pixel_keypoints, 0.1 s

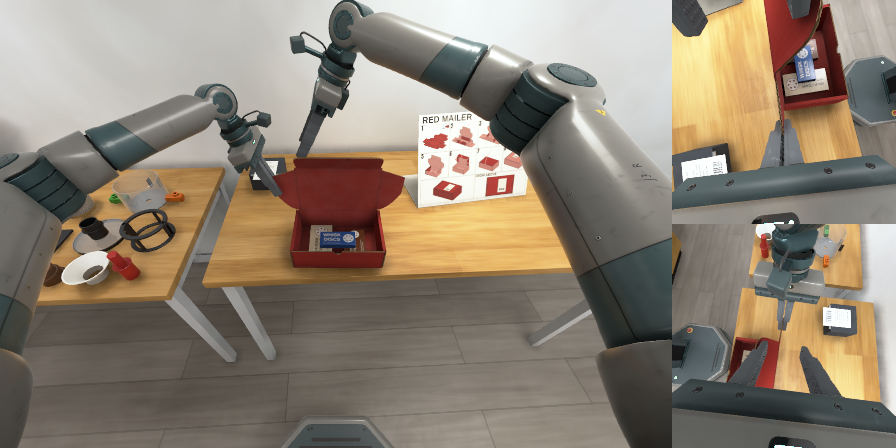R -80 -194 630, -43 61 66, 0 -73 68, 60. L -168 -96 725, 35 64 69, -1 73 -68, 3. Base. Head 0 46. Camera 612, 0 -69 -72

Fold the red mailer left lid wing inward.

R486346528466424520469394527 L417396503440453496441443505 B500500500 E499500
